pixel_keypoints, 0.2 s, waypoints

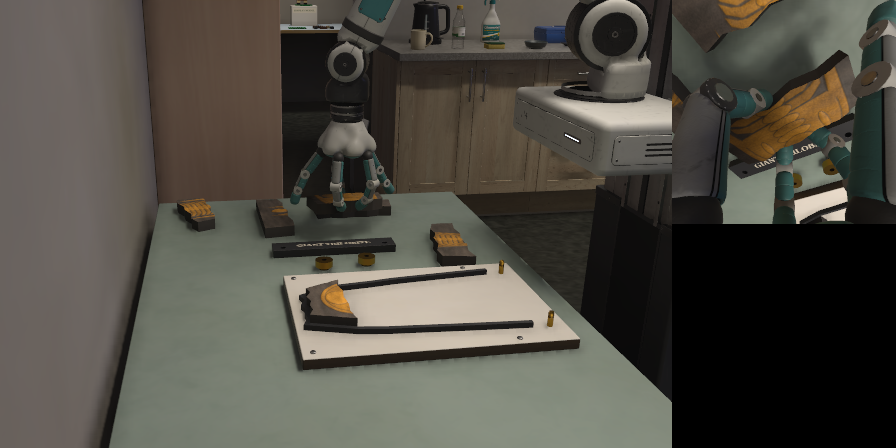R 19 -46 1350, -1 94 34, 29 33 -90, 44, tips 0 -30 146, 98 -32 142, 18 24 147, -17 24 146, -90 -29 145. Base. Camera 1332, 1 -94 -34

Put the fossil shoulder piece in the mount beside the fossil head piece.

R512365483508455479513467487t500517491i502499498m491486493r506487494l501501500 B500500500
